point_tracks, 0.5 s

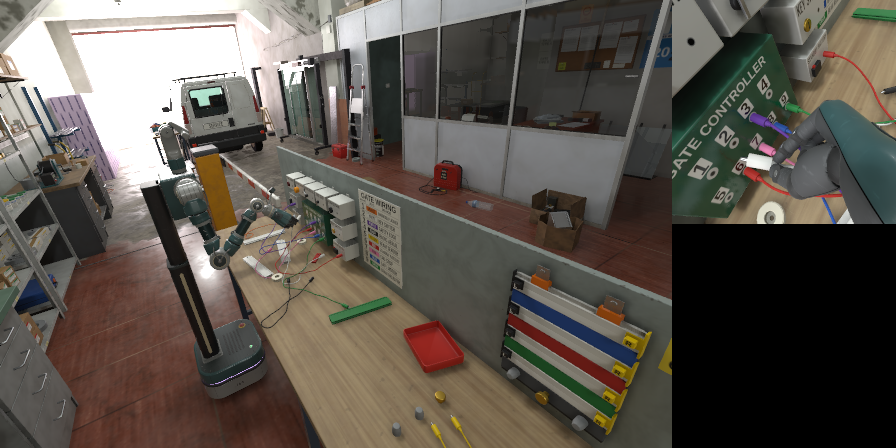R -214 -19 1731, 50 24 83, 73 40 -55, 0, tips 15 36 124, 17 52 125, 6 43 68, -10 42 61, -21 40 55. Base. Camera 1763, -11 -89 -44
0: (280.3, 213.5, 1.632)
1: (293.5, 218.7, 1.737)
2: (296.0, 220.2, 1.726)
3: (0.015, 0.036, 0.124)
4: (0.017, 0.052, 0.125)
5: (0.006, 0.043, 0.068)
6: (-0.010, 0.042, 0.061)
7: (-0.021, 0.040, 0.055)
base: (0.000, 0.000, 0.000)

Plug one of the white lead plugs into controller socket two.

0: (285.3, 209.1, 1.667)
1: (298.2, 219.3, 1.760)
2: (299.9, 221.2, 1.746)
3: (0.016, 0.043, 0.122)
4: (0.018, 0.043, 0.122)
5: (0.006, 0.043, 0.069)
6: (-0.010, 0.041, 0.062)
